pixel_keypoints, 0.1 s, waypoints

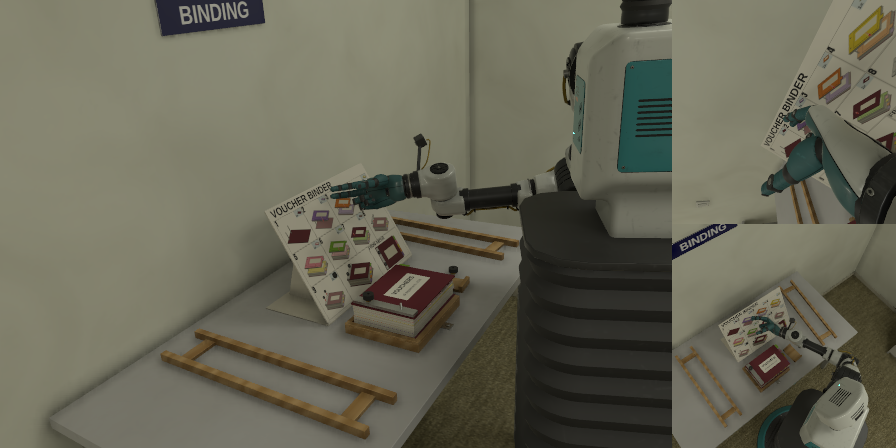R 26 -81 1356, -87 14 -47, -47 7 88, 96, tips 15 -12 123, 24 106 124, 6 107 125, -10 40 66, -21 39 59. Base. Camera 696, -9 -93 -36

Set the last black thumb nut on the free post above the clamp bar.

R561427513525390533508421530t500500500i500501500m500500500r500500500l501500499 B500501500
